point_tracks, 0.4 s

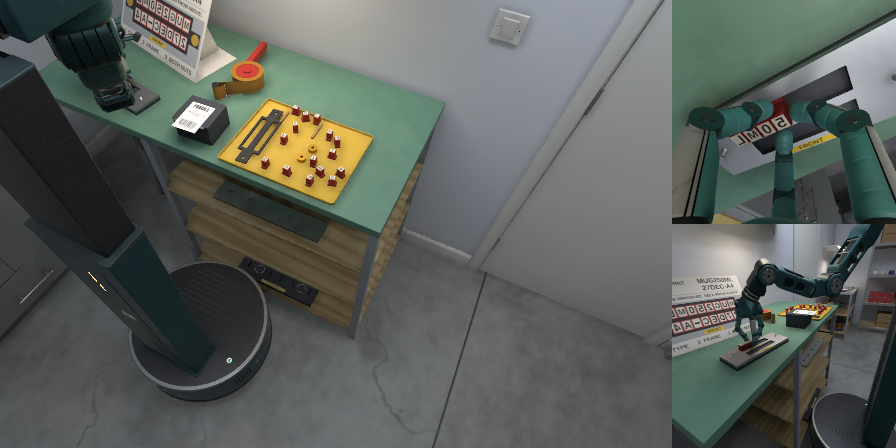R -700 -478 1368, -6 57 82, -6 81 -58, 22, tips 0 -21 152, 13 8 150, -19 11 152. Base. Camera 1836, 5 -56 -82
0: (105.2, 41.7, 1.270)
1: (121.8, 72.0, 1.380)
2: (117.2, 79.9, 1.356)
3: (0.000, -0.021, 0.152)
4: (0.013, 0.008, 0.150)
5: (-0.019, 0.011, 0.152)
base: (0.000, 0.000, 0.000)

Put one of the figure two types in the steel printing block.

0: (105.3, 30.8, 1.241)
1: (120.3, 61.7, 1.353)
2: (112.9, 70.6, 1.324)
3: (0.000, -0.022, 0.152)
4: (0.020, 0.012, 0.152)
5: (-0.020, 0.011, 0.152)
